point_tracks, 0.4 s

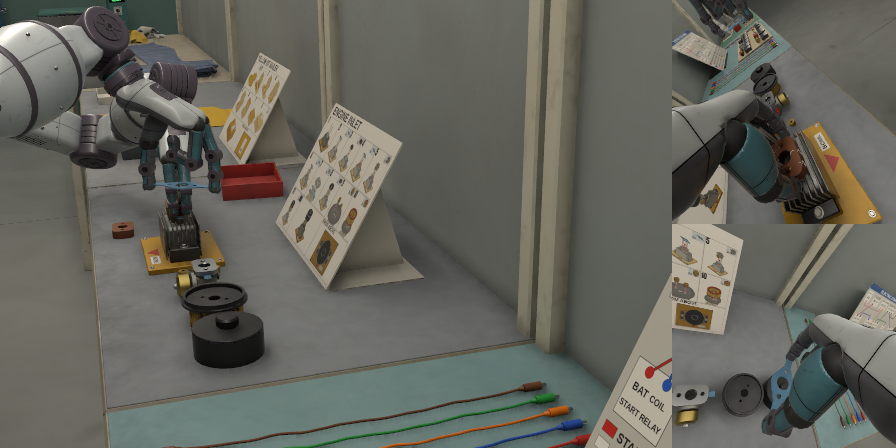R -246 -70 1424, 3 95 32, 97 5 -23, 63, tips 22 1 154, 21 112 155, 9 56 78. L -321 -47 1800, 3 95 30, -27 -28 92, 61, tips 22 -18 153, 33 -99 155, 9 -99 155. Base. Camera 628, -3 -95 -31
0: (174.9, 105.3, 1.386)
1: (157.4, 178.5, 1.434)
2: (205.5, 180.4, 1.415)
3: (0.022, 0.001, 0.154)
4: (0.021, 0.112, 0.155)
5: (0.009, 0.056, 0.078)
10: (171.4, 141.8, 1.764)
11: (174.4, 194.8, 1.837)
12: (178.6, 205.2, 1.763)
13: (0.022, -0.018, 0.153)
14: (0.033, -0.099, 0.155)
15: (0.009, -0.099, 0.155)
base: (0.000, 0.000, 0.000)

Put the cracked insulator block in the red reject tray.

0: (175.0, 105.3, 1.387)
1: (161.8, 178.7, 1.433)
2: (201.1, 180.3, 1.417)
3: (0.022, 0.009, 0.154)
4: (0.022, 0.103, 0.156)
10: (169.8, 122.1, 1.752)
11: (173.2, 177.1, 1.819)
12: (176.6, 184.9, 1.758)
13: (0.023, -0.031, 0.152)
14: (0.033, -0.090, 0.154)
15: (0.009, -0.091, 0.153)
